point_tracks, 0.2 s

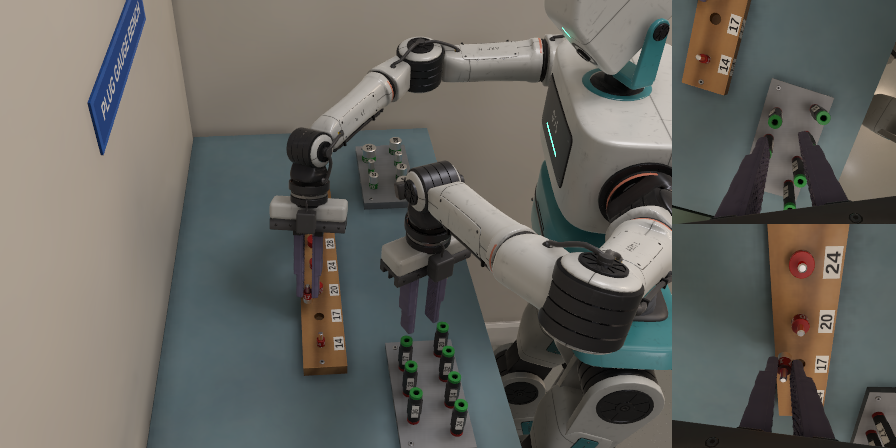R -50 116 1298, -3 94 35, 100 6 -8, 15. L 131 147 1139, 1 76 65, 87 -32 37, 35. Base. Camera 991, 0 -76 -65
0: (307.8, 225.0, 1.256)
1: (297.2, 287.4, 1.299)
2: (316.8, 288.6, 1.297)
10: (424.7, 261.2, 1.061)
11: (433.2, 310.5, 1.149)
12: (404.4, 323.5, 1.129)
base: (0.000, 0.000, 0.000)

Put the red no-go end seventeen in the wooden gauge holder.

0: (317.1, 233.4, 1.244)
1: (308.4, 296.4, 1.286)
2: (324.1, 297.3, 1.284)
10: (424.5, 261.1, 1.061)
11: (433.1, 310.5, 1.149)
12: (404.3, 323.5, 1.129)
